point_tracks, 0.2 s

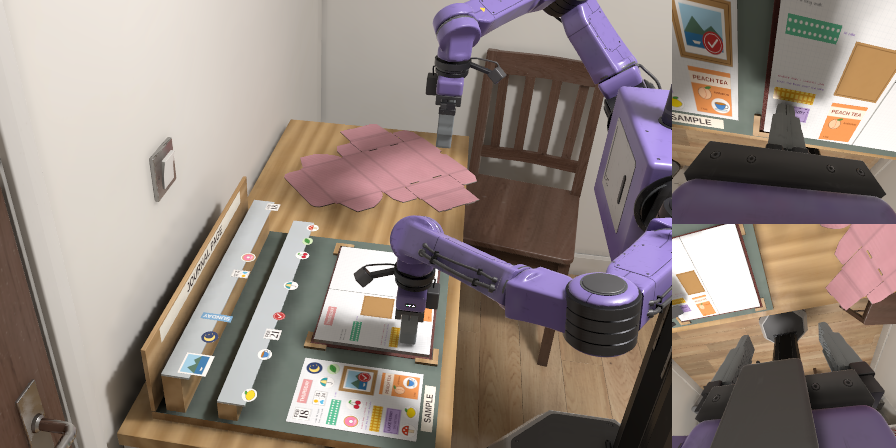R 221 -190 1450, -2 84 55, 18 -54 82, 94. L 130 201 1291, -2 84 54, 17 -53 83, 0. Base. Camera 919, 2 -84 -55
0: (450.6, 72.9, 1.384)
1: (442.7, 141.7, 1.403)
2: (445.7, 117.5, 1.497)
10: (412.5, 281.4, 1.226)
11: (407.8, 330.8, 1.299)
12: (406.9, 338.1, 1.282)
base: (0.000, 0.000, 0.000)

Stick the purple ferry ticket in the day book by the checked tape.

0: (450.7, 72.9, 1.384)
1: (442.7, 141.7, 1.403)
2: (445.7, 117.5, 1.497)
10: (413.7, 277.4, 1.242)
11: (408.2, 332.0, 1.303)
12: (407.3, 338.3, 1.285)
